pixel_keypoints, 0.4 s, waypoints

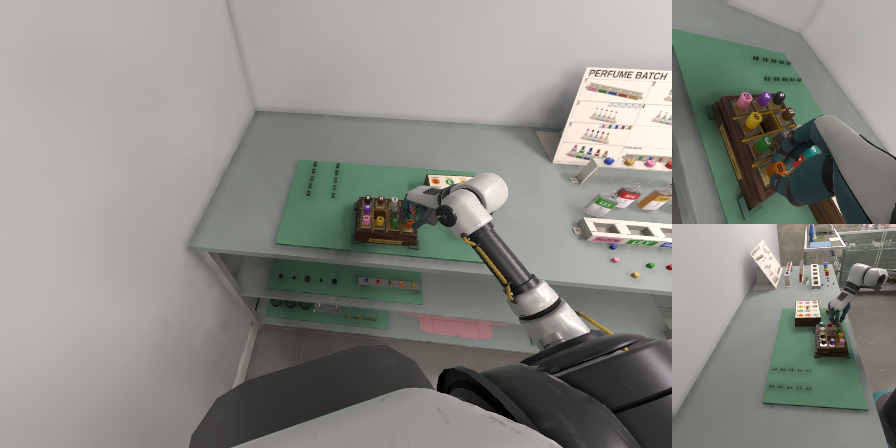R 199 -8 736, -5 59 81, -53 -70 48, 10, tips 15 34 124, 24 60 126, 6 59 125, -10 43 56, -22 42 51. Base. Camera 674, 0 -60 -80

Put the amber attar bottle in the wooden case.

R588448502579502498569486504t500495500i500506500m500506500r500500501l500500500 B500500500
